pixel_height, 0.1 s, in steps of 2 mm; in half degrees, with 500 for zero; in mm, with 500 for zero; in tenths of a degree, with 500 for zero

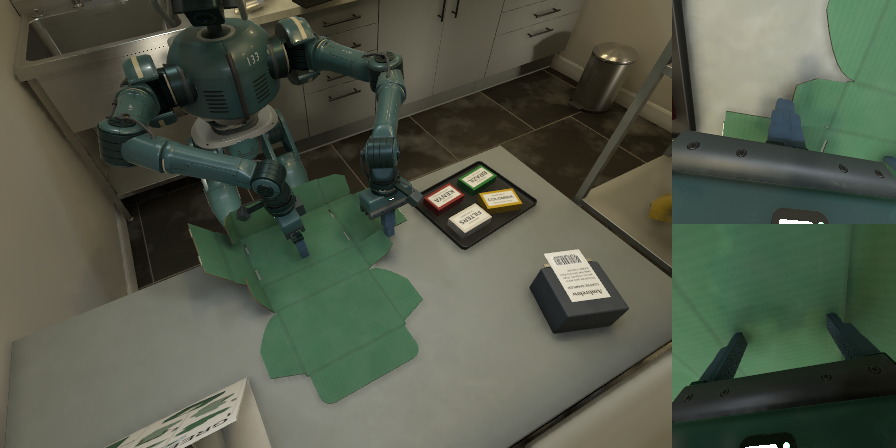R -137 726 580, 12 99 6, -45 0 89, 100. L 90 703 573, 11 98 -18, -88 1 -47, 0. Base. Camera 1542, -4 76 65, 100 5 0

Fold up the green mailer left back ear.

R295239402501499500501 L381227429493501499500 B500500500
